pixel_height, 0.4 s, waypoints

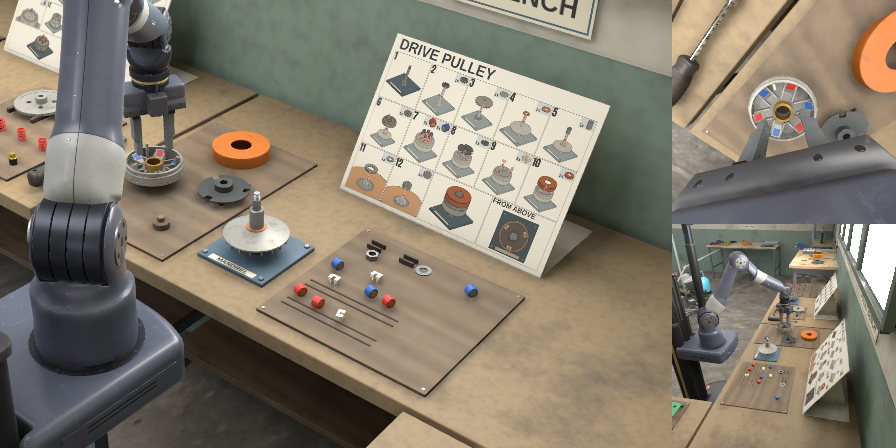R -282 923 1662, 0 100 -1, 89 0 45, 45. Base. Camera 1000, 3 54 84, 100 -5 0

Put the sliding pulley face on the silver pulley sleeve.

R152158048500499500500 B500500500
